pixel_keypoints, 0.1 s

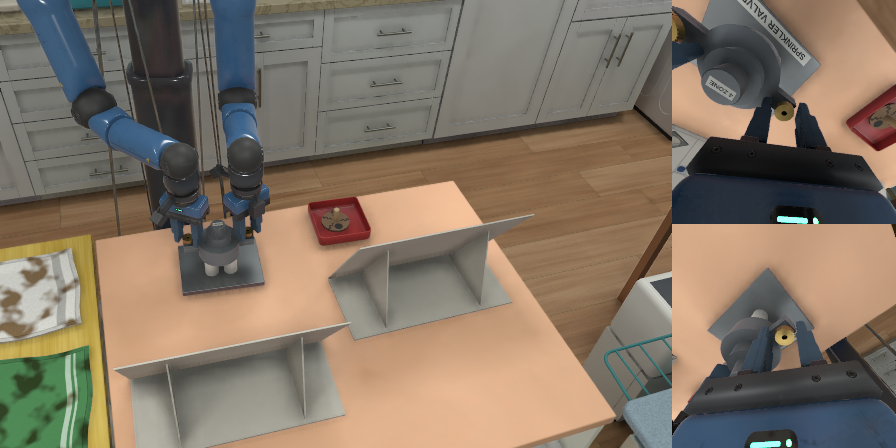R -338 31 1465, -8 72 69, -96 -24 14, 35. L -206 15 1496, -7 71 70, 72 -45 53, 35. Base. Camera 2040, 8 -72 -69

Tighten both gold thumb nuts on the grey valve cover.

R348460501358519503347517498 L410451500415504494408511506 B500500500
